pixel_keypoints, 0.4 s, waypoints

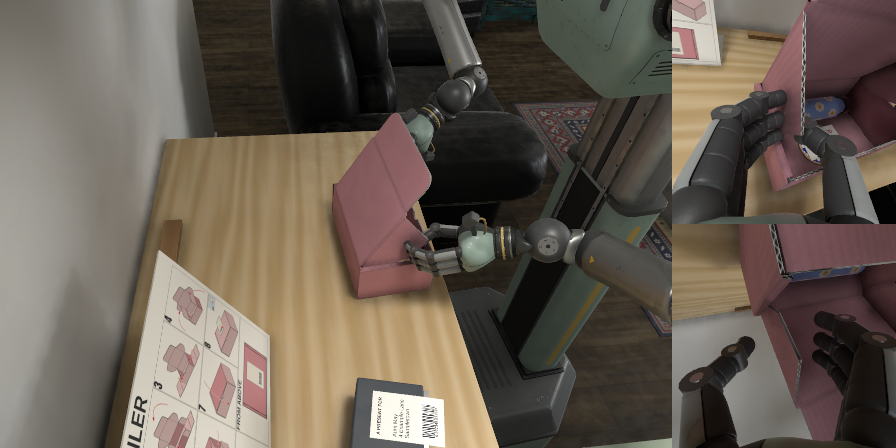R 94 -130 1126, -73 67 -10, 54 49 -68, 61, tips 0 -40 145, 23 38 146, 0 39 147, -23 38 147. L 152 47 968, -92 8 37, 17 -79 59, 0, tips 0 10 146, 23 -6 146, 0 -6 145, -23 -6 146. Base. Camera 852, 3 -70 -72

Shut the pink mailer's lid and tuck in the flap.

R582357499532397501555422497i500501500m500501500r500501500 L642530501578530501577543501t500473483i500507497m500509496r500513495 B500500500
